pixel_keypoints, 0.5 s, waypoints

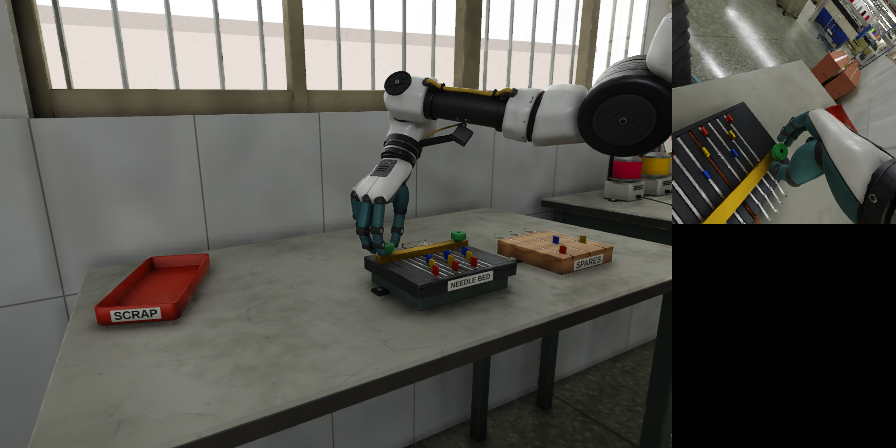R 82 31 678, 4 97 24, -68 20 -70, 32, tips 15 23 124, 23 70 125, 6 70 125, -10 40 66, -21 39 60. Base. Camera 267, -4 -97 -23

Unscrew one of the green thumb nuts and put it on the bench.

R548418498566528460532527534t500500500i500500500m500500500r500500500l500500500 B500500500
